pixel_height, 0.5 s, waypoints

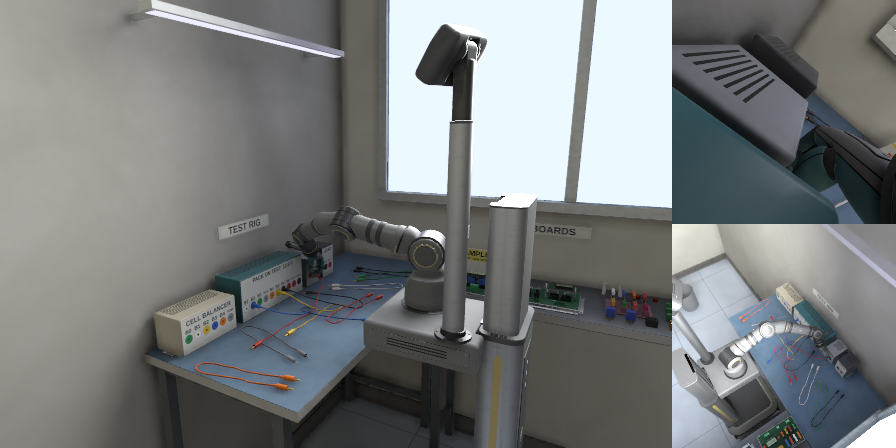R -97 573 1641, -12 99 3, 62 5 79, 6, tips 9 31 104, 13 49 105, 2 48 105. Base. Camera 625, 0 22 98, 100 2 0

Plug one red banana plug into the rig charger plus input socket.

R315274051500500500494t507528487i503481491m502490496 B500500500
